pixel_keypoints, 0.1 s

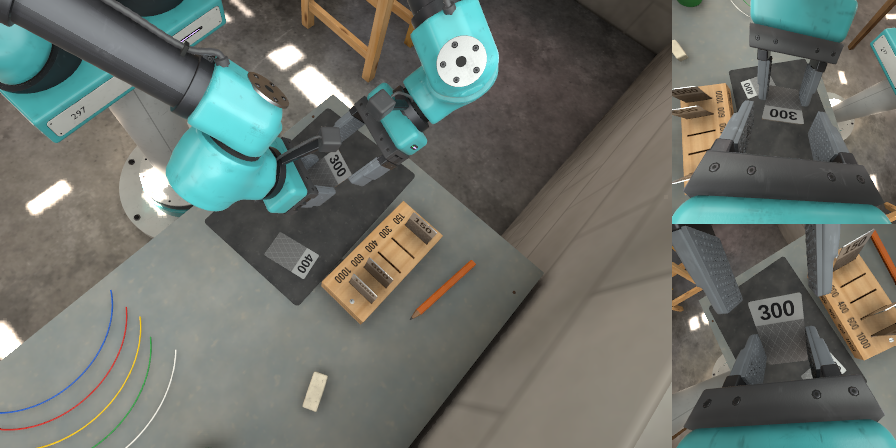R -34 -67 603, 55 -1 84, 44 86 -28, 50. L 20 -101 586, -76 52 40, -44 -85 28, 68. Camera 680, 7 -35 -94

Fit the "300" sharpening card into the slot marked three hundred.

R421421500468409498485457502 L572334523492372513518443515
